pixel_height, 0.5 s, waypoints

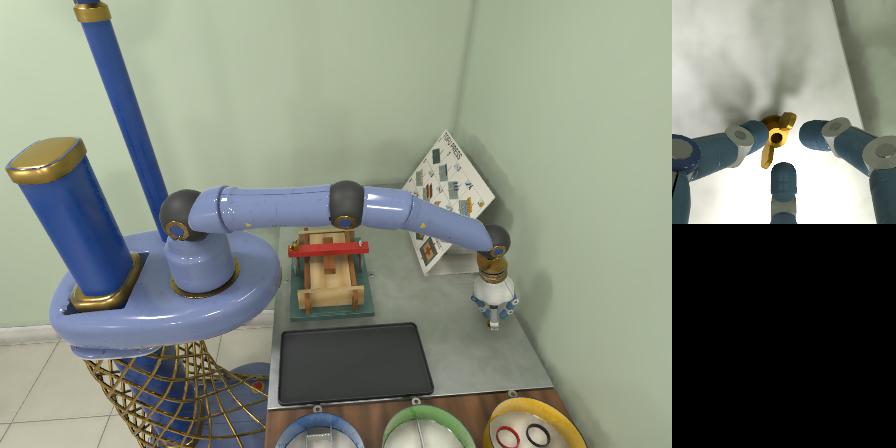R 379 785 643, 24 97 -1, 65 -17 -74, 24, tips 0 -20 147, 17 10 147, -18 10 146. Base. Camera 817, -1 60 80, 100 2 0

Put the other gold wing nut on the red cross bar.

R491319019500500501476t500505499i495497499m505498499 B500500500
